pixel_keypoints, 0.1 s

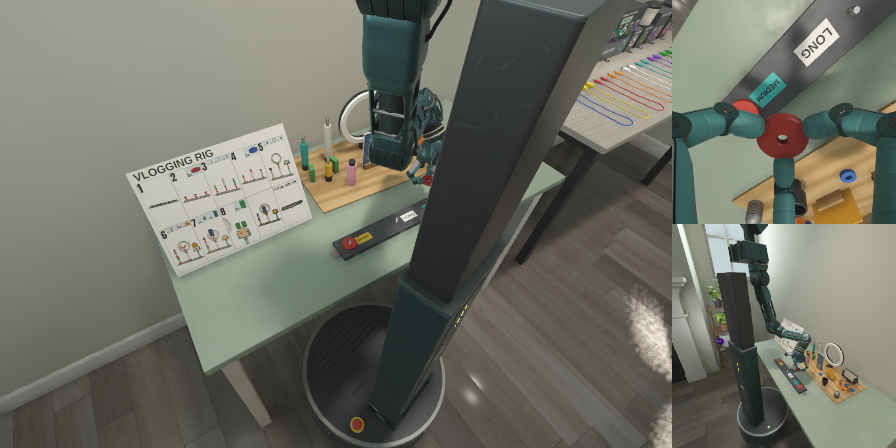R 277 -126 1083, 1 66 75, -73 -51 46, 35, tips 0 -26 136, 22 13 136, -22 13 136. Base. Camera 846, 0 -65 -76

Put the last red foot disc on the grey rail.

R585400479584453484573444478t500505497i496493497m505493496
